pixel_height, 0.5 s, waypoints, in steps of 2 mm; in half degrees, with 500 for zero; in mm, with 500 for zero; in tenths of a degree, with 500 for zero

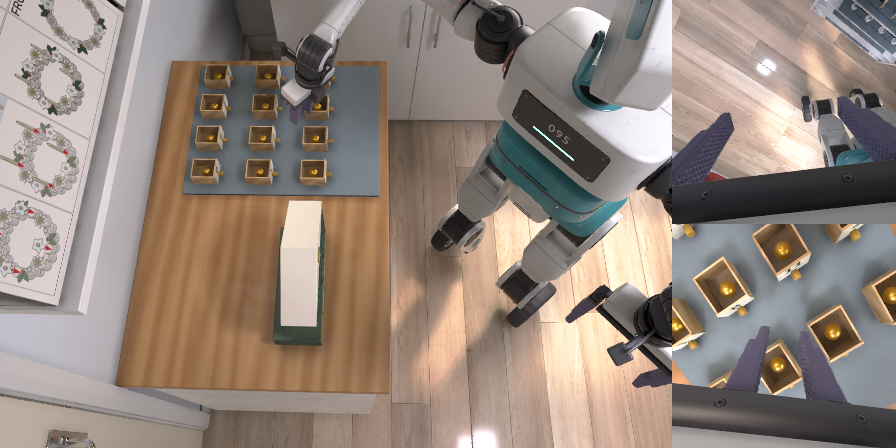R -130 1188 801, -20 98 9, 68 7 73, 36. L 414 943 169, 0 100 0, -65 0 76, 128. Base. Camera 2126, -3 92 39, 100 3 0

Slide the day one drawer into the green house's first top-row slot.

R289147470512436512500 B500500500
